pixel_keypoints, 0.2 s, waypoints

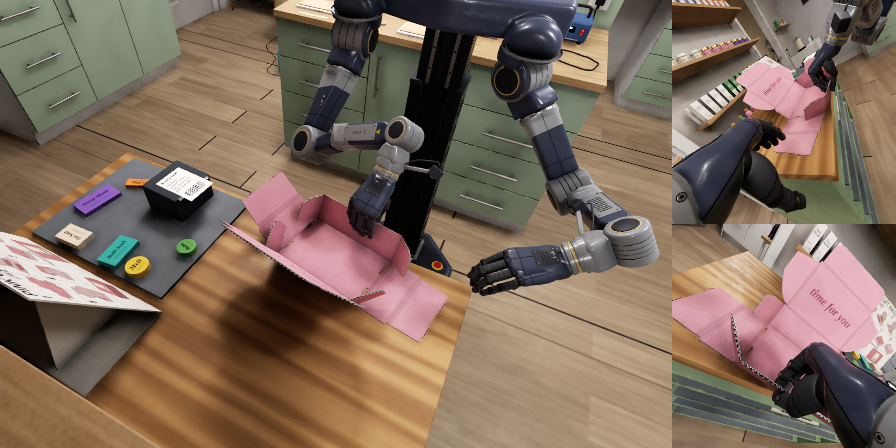R 80 19 949, -9 73 68, -58 52 -63, 3, tips 15 33 125, 21 51 125, 4 51 126, -12 51 122, -27 53 110. L 320 114 804, -35 58 74, 94 20 28, 84, tips 15 3 124, 21 -96 125, 4 -96 125, -13 -97 122, -27 -96 106. Base. Camera 1609, 4 -68 -73

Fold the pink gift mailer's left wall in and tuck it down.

R540451502535506500531512504t500509498i500495498m500496498r500496500l500496500 L699536500676589499636577501t500500500i500500500m500500501r500500500l500499499 B500500500
